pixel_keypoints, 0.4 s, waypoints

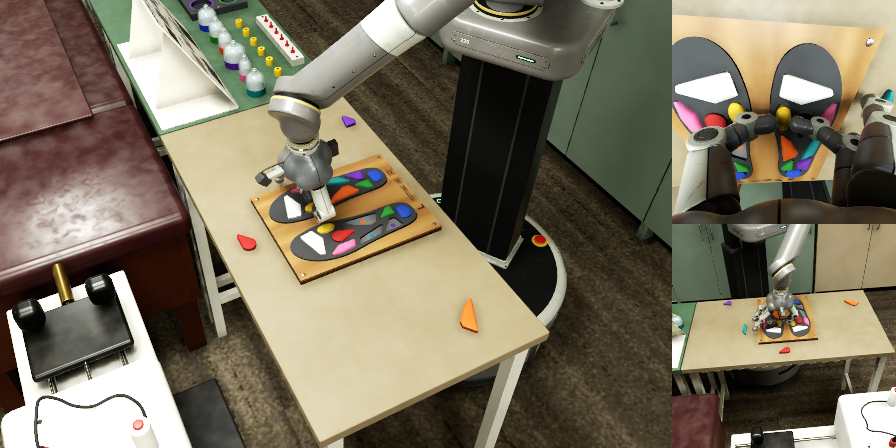R -45 -38 1370, 8 61 79, -45 -68 57, 14, tips 0 -20 158, 30 106 171, 0 17 160, -30 105 171. Base. Camera 986, -1 -69 -72

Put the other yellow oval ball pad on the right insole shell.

R471413503478478505474469499t500503498i500500500m500496499r500500500 B500500500
